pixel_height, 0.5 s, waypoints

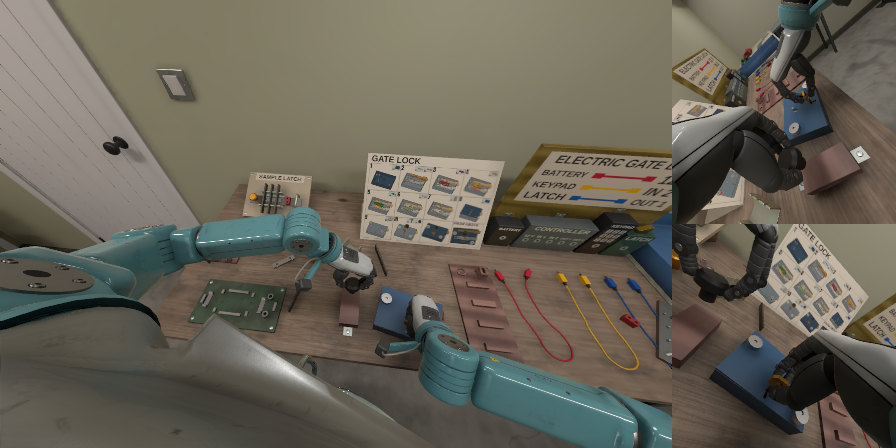R 177 553 180, -1 100 8, 35 -7 93, 11, tips 14 32 124, 21 58 125, 3 59 124. L 44 513 258, 0 100 0, -100 0 -6, 33, tips 14 -21 124, 22 -68 126, 4 -69 126. Base. Camera 620, 0 75 67, 100 0 0

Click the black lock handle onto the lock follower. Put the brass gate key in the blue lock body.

R413318090500499500503t501500501i500503500m501503501 L354283107500500500485t503480496i499512497m500508498
